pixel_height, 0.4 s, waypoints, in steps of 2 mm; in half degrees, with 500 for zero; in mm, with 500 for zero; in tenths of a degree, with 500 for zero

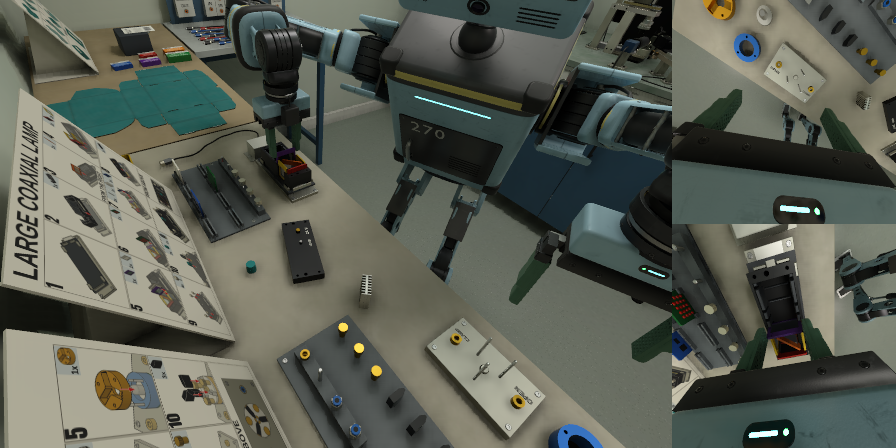R -95 411 660, 0 100 0, 82 0 57, 49. L 274 300 177, 0 100 0, -85 0 52, 110. Base. Camera 1349, 4 70 71, 100 -6 0

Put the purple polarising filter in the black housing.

R284153461500500500490 L577317524 B500500500
